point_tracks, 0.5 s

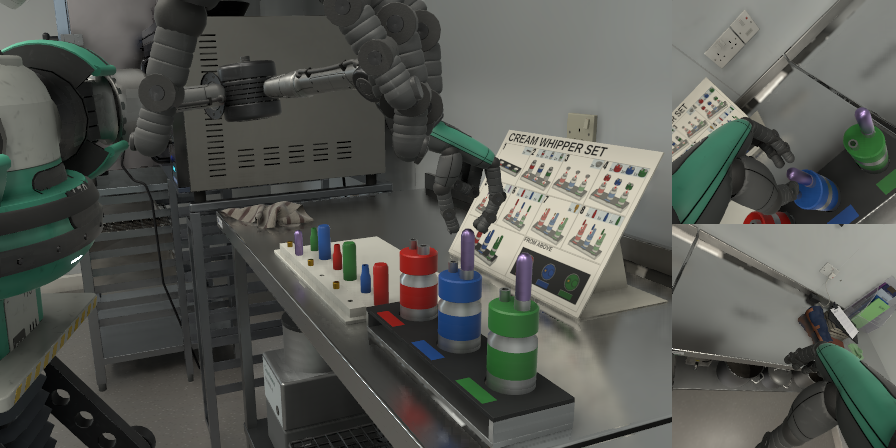R -26 -42 285, 3 97 24, 99 1 -14, 96, tips 15 -12 123, 21 106 124, 4 106 125, -13 107 122, -28 104 102. L 171 -2 832, 3 97 24, -98 8 -19, 22, tips 14 -28 125, 24 -64 125, 6 -66 125, -10 -42 56, -22 -42 51. Base. Camera 426, -3 -97 -25
0: (261.2, -174.9, 0.256)
1: (151.4, 129.1, 0.293)
2: (406.8, 126.0, 0.277)
3: (0.015, -0.012, 0.123)
4: (0.021, 0.106, 0.124)
5: (0.004, 0.106, 0.125)
6: (-0.013, 0.107, 0.122)
7: (-0.028, 0.104, 0.102)
10: (468.1, 127.9, 0.803)
11: (451.6, 222.4, 0.828)
12: (481.7, 219.8, 0.836)
13: (0.014, -0.028, 0.125)
14: (0.024, -0.064, 0.125)
15: (0.006, -0.066, 0.125)
16: (-0.010, -0.042, 0.056)
17: (-0.022, -0.042, 0.051)
base: (0.000, 0.000, 0.000)

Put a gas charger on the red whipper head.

0: (260.0, -175.1, 0.256)
1: (150.5, 128.9, 0.293)
2: (405.8, 125.7, 0.278)
10: (423.3, 102.6, 0.881)
11: (407.6, 189.6, 0.907)
12: (439.8, 187.4, 0.914)
13: (0.015, -0.025, 0.125)
14: (0.024, -0.068, 0.125)
15: (0.006, -0.068, 0.125)
16: (-0.010, -0.040, 0.065)
17: (-0.022, -0.040, 0.058)
